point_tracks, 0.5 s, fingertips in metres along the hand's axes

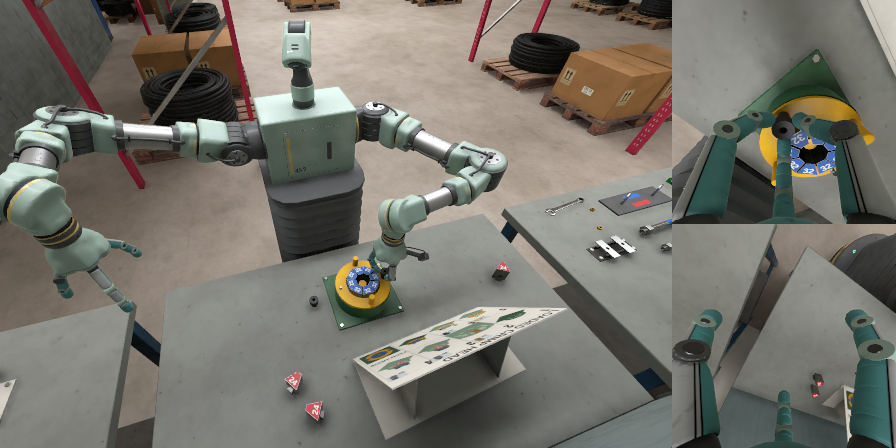R -479 125 638, 0 69 73, 95 -22 20, 142, tips 0 -82 147, 71 41 147, -71 41 147. L 149 141 898, 0 68 73, 14 72 -68, 25, tips 0 20 147, 18 -10 147, -19 -11 147. Base. Camera 1702, 0 -69 -73
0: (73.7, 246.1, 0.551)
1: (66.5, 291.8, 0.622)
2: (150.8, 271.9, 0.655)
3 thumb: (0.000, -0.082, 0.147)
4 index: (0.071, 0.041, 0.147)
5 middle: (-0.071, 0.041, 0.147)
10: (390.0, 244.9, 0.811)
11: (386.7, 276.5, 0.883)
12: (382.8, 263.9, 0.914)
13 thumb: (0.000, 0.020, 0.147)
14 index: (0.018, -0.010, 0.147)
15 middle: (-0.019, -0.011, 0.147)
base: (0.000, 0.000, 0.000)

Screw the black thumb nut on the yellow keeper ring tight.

0: (74.0, 246.1, 0.551)
1: (66.6, 291.8, 0.622)
2: (151.0, 272.0, 0.655)
10: (389.9, 245.2, 0.811)
11: (385.7, 274.0, 0.890)
12: (383.7, 266.7, 0.908)
13 thumb: (0.000, -0.004, 0.133)
14 index: (-0.013, 0.006, 0.125)
15 middle: (0.012, 0.008, 0.126)
